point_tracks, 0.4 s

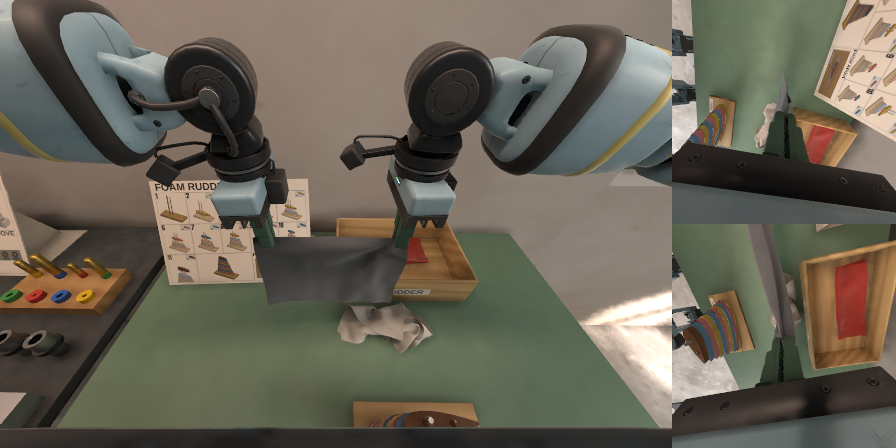R 104 22 358, 0 74 68, -4 -68 74, 3. L -109 22 354, 1 73 69, -3 -68 73, 3. Base. Head 0 43. Camera 588, 0 -73 -68
0: (418.8, 169.4, 0.277)
1: (401.5, 242.0, 0.350)
2: (398.0, 231.8, 0.366)
10: (244.3, 168.8, 0.272)
11: (267.4, 231.5, 0.362)
12: (264.7, 242.0, 0.346)
base: (0.000, 0.000, 0.000)
head: (-0.001, 0.752)

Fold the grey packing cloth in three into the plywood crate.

0: (419.2, 169.4, 0.277)
1: (402.1, 242.6, 0.349)
2: (398.2, 231.2, 0.368)
10: (244.6, 168.7, 0.272)
11: (267.8, 231.0, 0.363)
12: (264.8, 242.6, 0.345)
base: (0.016, -0.061, 0.003)
head: (-0.001, 0.749)
